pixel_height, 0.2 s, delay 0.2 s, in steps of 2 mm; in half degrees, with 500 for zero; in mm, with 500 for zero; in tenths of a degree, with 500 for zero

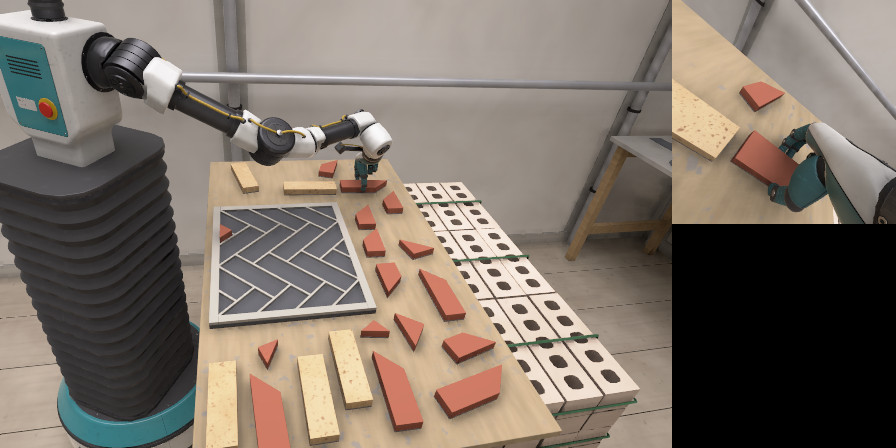R 140 694 1253, 7 100 1, -13 0 99, 44, tips 15 18 124, 23 76 125, 6 76 125, -10 40 63, -21 39 56. Base. Camera 1616, 5 57 82, 100 -8 0

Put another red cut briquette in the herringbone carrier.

R360182461500500500485t503533490i499482496m499481494r500500496l500500498 B500500500
